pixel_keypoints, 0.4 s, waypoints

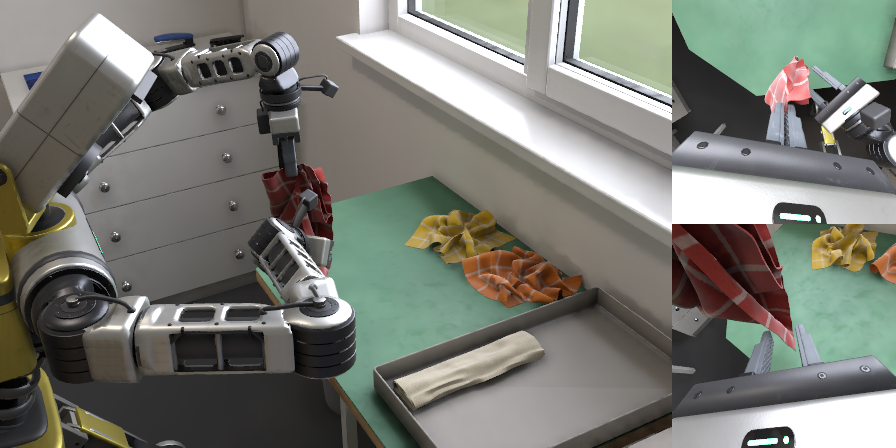R -37 54 1426, 30 13 95, 94 12 -31, 32. L -79 -99 1398, 9 84 53, 9 52 -85, 3. Base. Camera 875, -5 -86 -50

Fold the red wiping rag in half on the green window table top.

R456532515468535513494542512 L446321500455418502454411499 B500500500
